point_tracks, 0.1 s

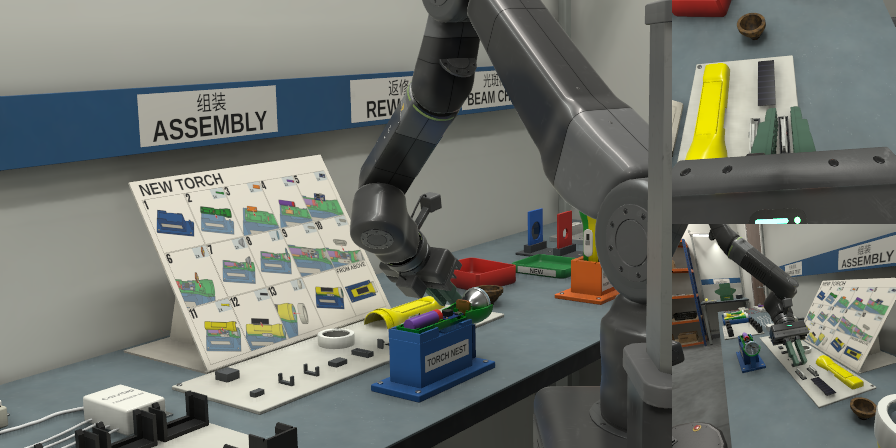R 175 115 1595, 51 54 66, 75 8 -65, 14. Base. Camera 1240, -4 -99 -16
0: (411.3, 256.7, 1.516)
1: (438.0, 295.5, 1.607)
2: (456.1, 298.3, 1.584)
base: (0.000, 0.000, 0.000)

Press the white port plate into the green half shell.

0: (411.0, 260.4, 1.520)
1: (437.4, 298.7, 1.611)
2: (455.4, 301.6, 1.588)
